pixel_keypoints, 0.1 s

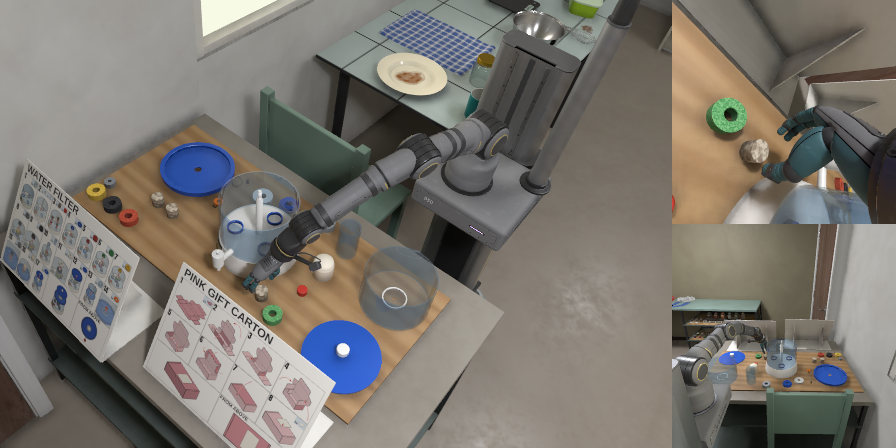R -185 146 1493, -19 45 87, -82 42 -40, 45, tips 12 11 104, 20 68 106, 6 68 105. Base. Camera 1317, 11 -65 -75

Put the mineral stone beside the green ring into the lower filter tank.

R429563508438580508412599506t500500500i500500500m500500500 B500500500
